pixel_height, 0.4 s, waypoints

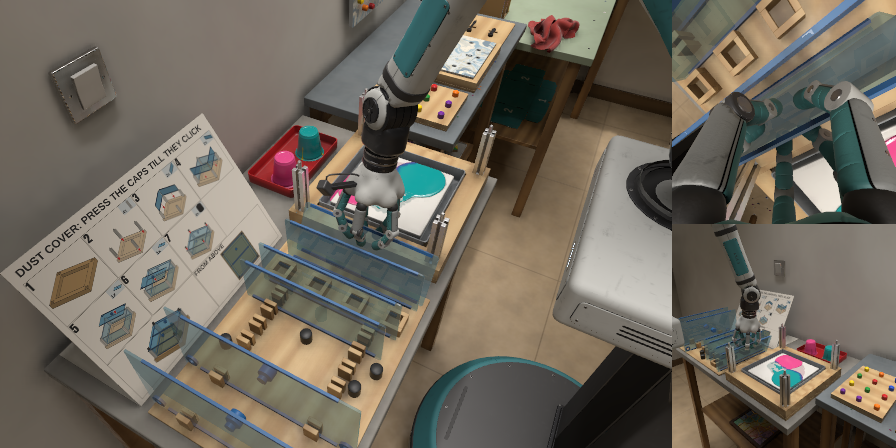R 57 687 608, -12 97 -21, 49 24 84, 25, tips 0 -16 147, 27 -8 146, 13 18 146, -13 19 146, -27 -9 147. Base. Camera 777, 0 73 68, 100 0 0

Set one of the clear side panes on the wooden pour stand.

R365234091499500501475t500508500i499500500m489484495r511484496l502501500 B500500500
